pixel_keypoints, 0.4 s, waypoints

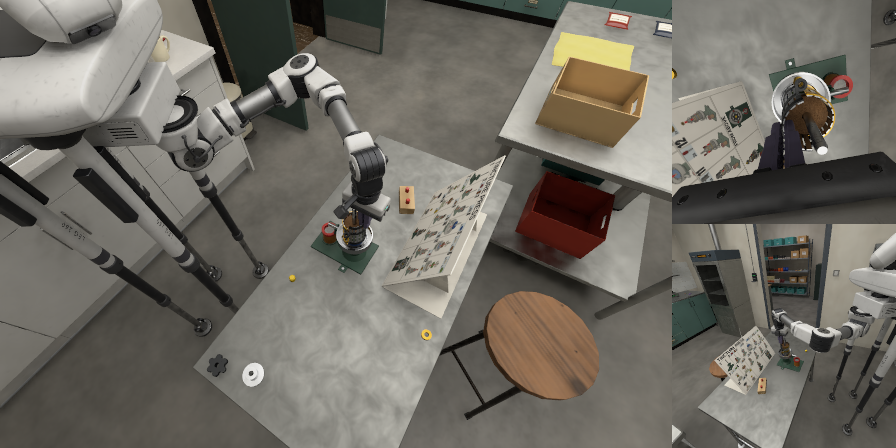R 78 -5 860, 5 54 84, -84 -43 33, 4. Base. Camera 928, -5 -54 -84

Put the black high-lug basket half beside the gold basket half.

R529462520529503519525499516 B500500500
